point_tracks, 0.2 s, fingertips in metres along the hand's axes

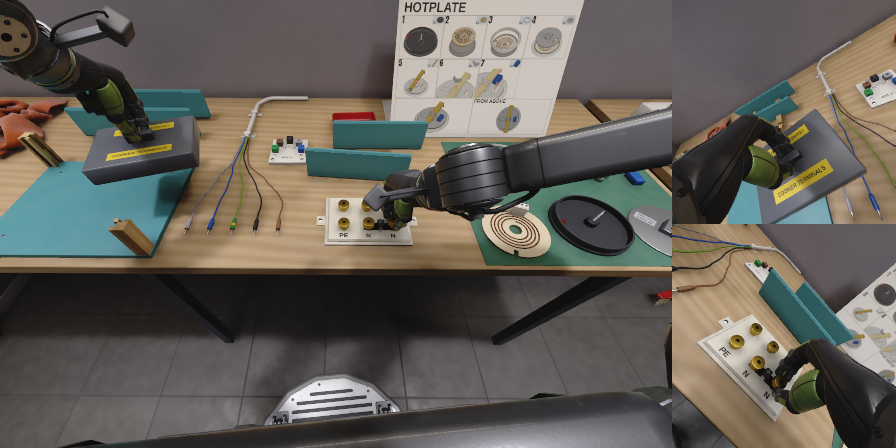R 112 -10 520, 0 61 79, -23 -77 59, 14, tips 15 33 124, 23 63 125, 5 62 125, -10 41 57, -22 41 52. L -340 -157 463, 0 61 79, 26 77 -59, 9, tips 16 -35 124, 24 -59 125, 7 -58 125, -10 -43 56, -22 -41 51. Base. Head -5 53. Camera 1298, 0 -61 -80
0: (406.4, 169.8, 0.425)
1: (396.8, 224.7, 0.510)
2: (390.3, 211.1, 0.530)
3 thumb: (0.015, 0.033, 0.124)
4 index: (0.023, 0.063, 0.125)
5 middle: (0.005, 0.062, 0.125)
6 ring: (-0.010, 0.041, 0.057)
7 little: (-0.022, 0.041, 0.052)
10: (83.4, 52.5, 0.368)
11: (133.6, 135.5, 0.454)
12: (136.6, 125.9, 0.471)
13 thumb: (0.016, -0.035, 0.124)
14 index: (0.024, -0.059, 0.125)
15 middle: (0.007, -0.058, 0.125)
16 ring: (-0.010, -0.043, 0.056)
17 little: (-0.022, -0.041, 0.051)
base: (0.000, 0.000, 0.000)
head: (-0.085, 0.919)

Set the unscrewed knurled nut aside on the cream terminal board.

0: (407.3, 167.8, 0.421)
1: (396.0, 220.5, 0.511)
2: (392.2, 212.5, 0.522)
3 thumb: (0.017, 0.054, 0.117)
4 index: (0.022, 0.052, 0.121)
5 middle: (0.006, 0.054, 0.122)
6 ring: (-0.010, 0.042, 0.056)
7 little: (-0.021, 0.042, 0.051)
10: (83.5, 52.2, 0.367)
11: (134.2, 133.8, 0.456)
12: (136.2, 127.2, 0.468)
13 thumb: (0.018, -0.054, 0.117)
14 index: (0.023, -0.051, 0.122)
15 middle: (0.006, -0.048, 0.120)
16 ring: (-0.010, -0.044, 0.055)
17 little: (-0.021, -0.041, 0.051)
